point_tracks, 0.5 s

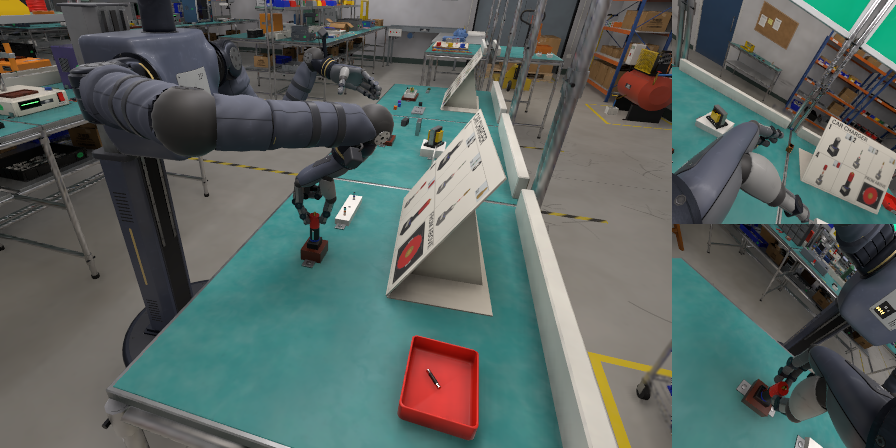R -45 -15 777, -3 86 52, -98 -12 15, 15, tips 15 30 125, 24 60 126, 6 59 126, -10 40 66, -21 40 59. L 70 -402 1136, 20 80 -56, -98 11 -18, 96, tips 15 12 123, 21 -106 124, 4 -106 125, -13 -107 122, -28 -104 102. Base. Camera 1284, 3 -86 -51
0: (313.2, 160.8, 0.716)
1: (321.6, 216.8, 0.775)
2: (305.2, 214.8, 0.780)
3: (0.015, 0.030, 0.125)
4: (0.024, 0.060, 0.126)
5: (0.006, 0.059, 0.126)
6: (-0.010, 0.040, 0.066)
7: (-0.021, 0.040, 0.059)
10: (349.8, 66.4, 1.204)
11: (339.6, 90.1, 1.125)
12: (376.9, 88.4, 1.147)
13: (0.015, 0.012, 0.123)
14: (0.021, -0.106, 0.124)
15: (0.004, -0.106, 0.125)
16: (-0.013, -0.107, 0.122)
17: (-0.028, -0.104, 0.102)
base: (0.000, 0.000, 0.000)

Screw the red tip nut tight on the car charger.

0: (313.3, 161.2, 0.716)
1: (317.5, 217.7, 0.773)
2: (310.0, 214.6, 0.783)
3: (0.016, 0.046, 0.121)
4: (0.022, 0.051, 0.123)
5: (0.006, 0.053, 0.123)
6: (-0.010, 0.040, 0.062)
7: (-0.020, 0.040, 0.056)
10: (349.9, 66.5, 1.204)
11: (339.8, 90.1, 1.126)
12: (377.0, 88.4, 1.147)
